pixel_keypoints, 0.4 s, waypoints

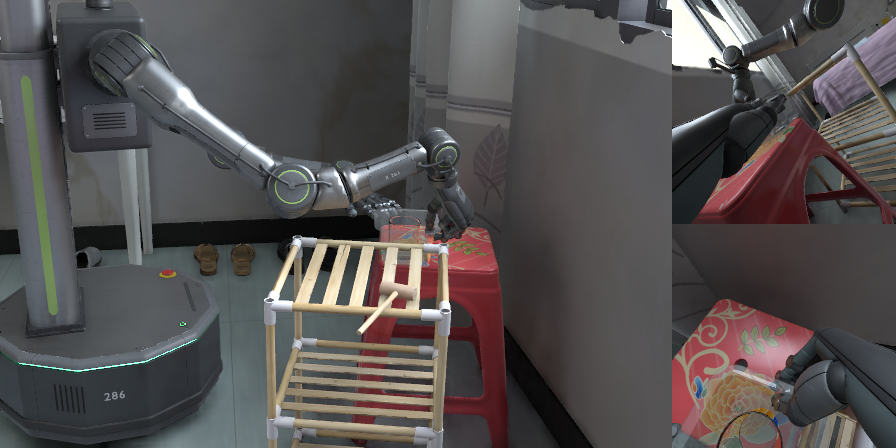R 232 18 1886, -42 64 65, 89 44 14, 0, tips 18 43 147, 28 59 149, 7 62 147, -12 51 67, -26 49 61. L 80 40 2080, 21 94 -26, -28 31 91, 36, tips 66 -123 88, 32 -171 115, 5 -183 121, -21 -173 116, -48 -146 101. Camera 1205, 1 -94 -35

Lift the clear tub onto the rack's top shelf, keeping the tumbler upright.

R625454498595502498602508498t502517494i498491496m500495498r500500499l500500500 L520447498t500500500i500500499m500500500r500501501l500500500
